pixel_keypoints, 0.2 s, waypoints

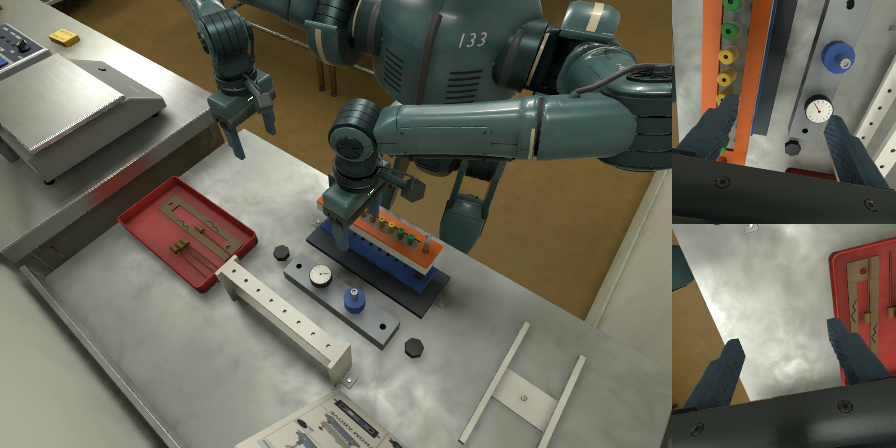R -156 -162 755, 6 58 81, -63 65 -43, 74. L 37 3 661, 5 58 81, -63 65 -43, 76. Base. Camera 730, -6 -59 -81

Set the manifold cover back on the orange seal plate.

R403293502436354501401394501 L499470475485567478521509479 B500500500
